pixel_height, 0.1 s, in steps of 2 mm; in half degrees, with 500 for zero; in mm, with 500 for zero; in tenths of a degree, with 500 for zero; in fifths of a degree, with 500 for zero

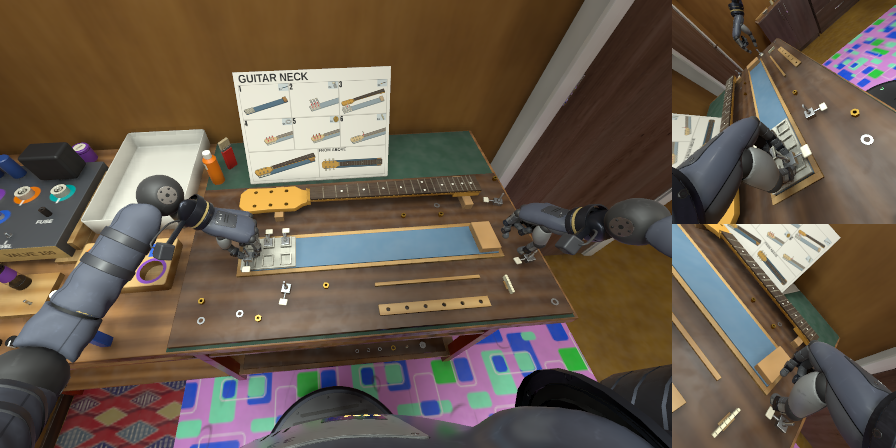R 405 553 352, -1 100 0, -42 0 91, 17, tips 15 24 124, 15 69 126, 6 43 74, -10 41 66, -22 39 60. L -203 577 332, 0 100 0, -100 0 -8, 7, tips 15 -31 124, 15 -61 125, 7 -45 63, -10 -43 56, -22 -41 51. Base. Head -9 54. Camera 1492, 0 81 59, 100 0 0

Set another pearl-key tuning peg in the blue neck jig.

R536242468500514500499t500500500i500500500m500500500r500500499l501499500 L247253458500500500493t501487496i502513496r500500500l500500500 B500500500
